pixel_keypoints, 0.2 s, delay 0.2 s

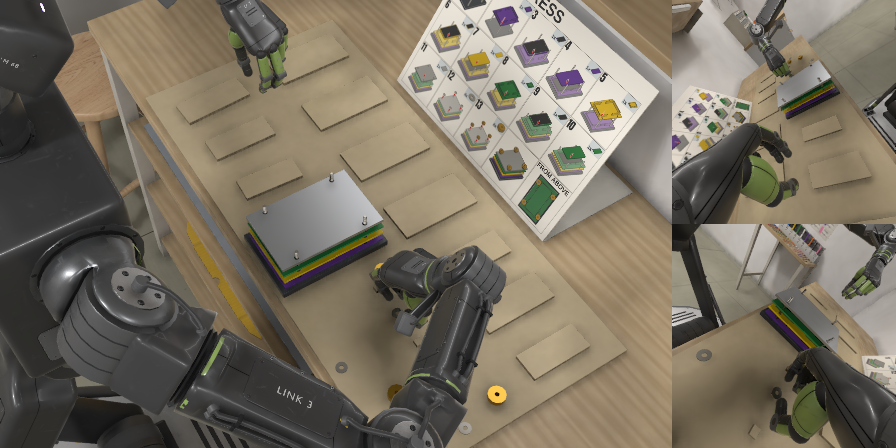R 95 126 1343, 0 58 81, -66 -61 44, 14, tips 17 27 106, 17 67 107, 6 44 74, -10 40 67, -22 39 59. L -130 -244 1481, 1 58 81, -72 -56 41, 30, tips 15 -25 125, 24 -69 126, 6 -70 126, -10 -40 66, -21 -39 60. Base. Camera 1191, 0 -58 -81

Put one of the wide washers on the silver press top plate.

R566570511570645510552621511t500500500i499500500m500500500r499500499l500500500 L415195500412269499430289501t500499499i500500500m500500500l500500500 B500500500
